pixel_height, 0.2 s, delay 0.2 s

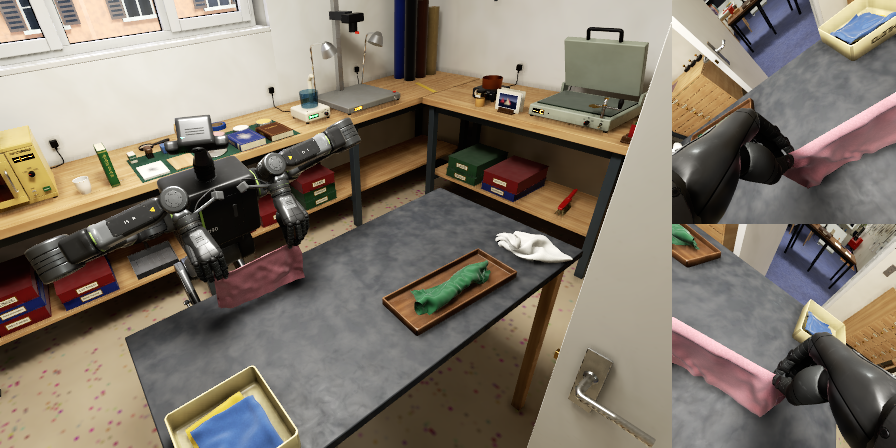R -358 663 821, 7 100 6, 59 0 -80, 0, tips 20 46 122, 22 56 126, 5 46 122, -12 47 122, -27 49 110. L -185 663 947, -7 100 -4, -60 -1 80, 0, tips 15 -42 123, 21 -55 126, 3 -52 125, -13 -47 121, -27 -49 109. Base. Camera 823, -4 54 84, 100 8 0

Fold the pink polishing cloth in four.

R221274154500501501500t500527485i498479490m500498498r500500500l500500500 L289242153t504471484i499521490m501509495r500500500l500500500 B500500500
